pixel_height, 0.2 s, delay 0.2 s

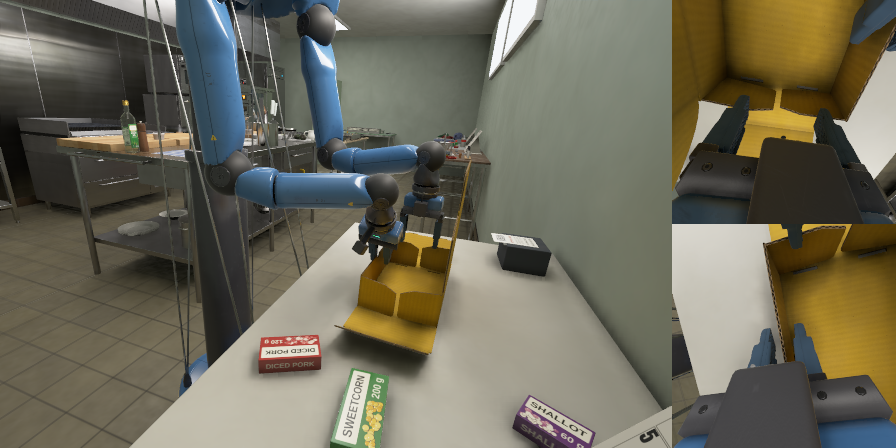R 132 341 768, 15 86 49, 91 8 -41, 25. L 240 314 827, 0 100 0, -91 0 42, 79. Base. Camera 400, 2 32 95, 100 -5 0

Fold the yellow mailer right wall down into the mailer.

R379243111484522505487 L418240082500500500499 B500500500
